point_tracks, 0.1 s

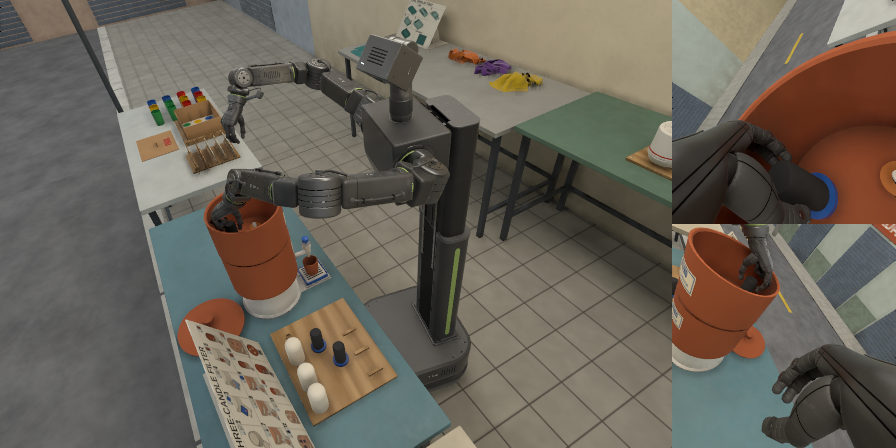R -344 -306 1414, 11 74 66, -48 62 -61, 22, tips 13 22 105, 20 57 105, 5 56 105, -8 34 56, -18 33 50. L -319 8 1206, 12 74 66, 98 1 -19, 44, tips 12 -11 104, 20 -68 105, 5 -68 105, -8 -34 52, -18 -32 47. Base. Camera 1858, -11 -74 -66
0: (228.6, 105.5, 1.335)
1: (242.1, 134.2, 1.427)
2: (234.6, 140.0, 1.401)
3: (0.013, 0.022, 0.105)
4: (0.020, 0.057, 0.105)
5: (0.005, 0.056, 0.105)
6: (-0.008, 0.034, 0.056)
7: (-0.018, 0.033, 0.050)
10: (217.3, 194.2, 1.127)
11: (239.6, 225.6, 1.200)
12: (220.1, 225.4, 1.212)
13: (0.012, -0.011, 0.104)
14: (0.020, -0.068, 0.105)
15: (0.005, -0.068, 0.105)
16: (-0.008, -0.034, 0.052)
17: (-0.018, -0.032, 0.047)
base: (0.000, 0.000, 0.000)

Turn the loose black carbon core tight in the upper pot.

0: (228.5, 105.6, 1.334)
1: (242.1, 134.2, 1.427)
2: (234.5, 140.1, 1.401)
3: (0.013, 0.021, 0.104)
6: (-0.008, 0.034, 0.055)
7: (-0.018, 0.033, 0.049)
10: (216.7, 194.1, 1.126)
11: (237.7, 221.8, 1.213)
12: (220.2, 228.8, 1.198)
13: (0.013, -0.018, 0.104)
14: (0.019, -0.065, 0.105)
15: (0.005, -0.065, 0.105)
16: (-0.008, -0.033, 0.056)
17: (-0.018, -0.033, 0.050)
